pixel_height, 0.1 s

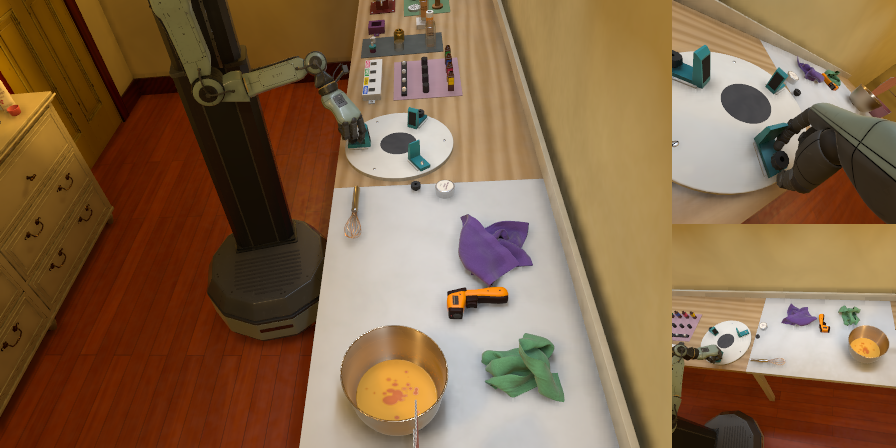R -88 1038 1461, 0 100 0, 58 0 -82, 15, tips 7 31 149, 34 77 150, 8 54 84, -14 51 75. Base. Camera 1074, -10 70 71, 99 14 0

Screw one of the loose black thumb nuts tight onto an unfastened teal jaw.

R351136036500500500487t495510500i504491499m500500499r500500499 B500500500
